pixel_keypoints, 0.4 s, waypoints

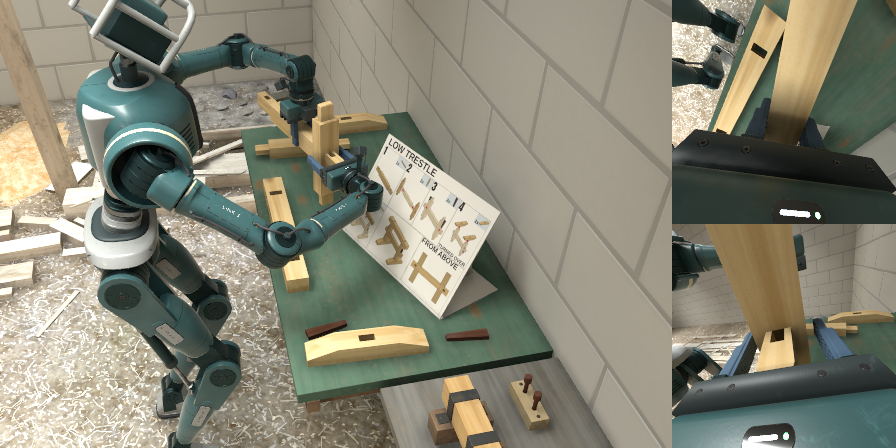R -26 -179 1834, -52 -54 66, 85 -33 41, 78. L -90 -234 1919, 0 79 62, 85 -33 41, 36. Base. Camera 1220, 0 -79 -61

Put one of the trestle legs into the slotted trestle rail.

R514433497472408496508390499 L465312499470370495464373503 B500500500
